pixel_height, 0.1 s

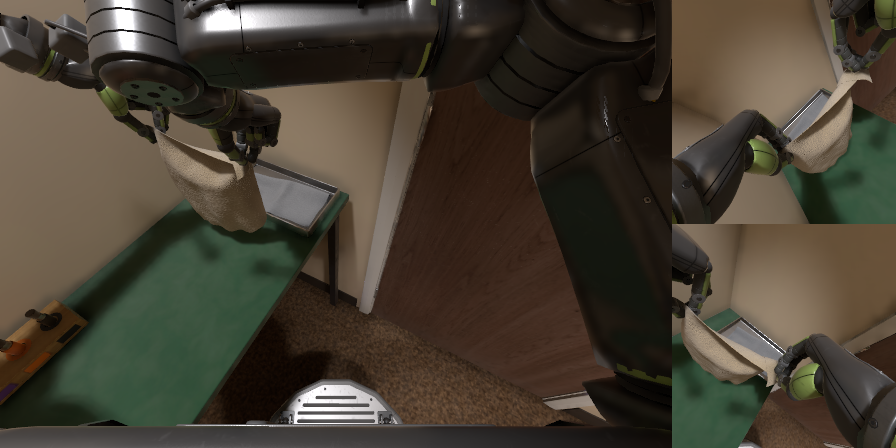R -141 263 331, -13 99 5, 30 -1 95, 0, tips 16 46 121, 24 55 123, 6 58 123, -10 43 56, -22 42 51. L -311 272 409, 3 100 -1, -66 1 -75, 0, tips 15 -41 124, 25 -51 126, 6 -52 125, -10 -43 56, -22 -42 51. Base. Head 0 52. Camera 553, 0 79 62, 100 0 0

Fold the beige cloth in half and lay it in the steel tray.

R242158290500500500500t500503499i499498499m500498499r500499501l501499501 L153129288501503503500t501489495i497507497m499506497r500500500l500500500 B500500500 E499500
